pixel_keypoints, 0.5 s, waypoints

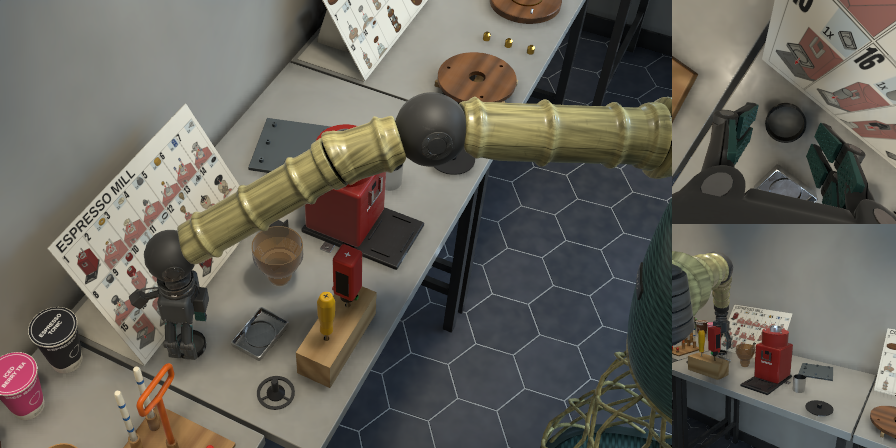R -278 204 1686, 0 65 76, 12 -75 65, 75. Base. Camera 1452, 0 -66 -75

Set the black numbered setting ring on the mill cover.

R344616515 B500500500
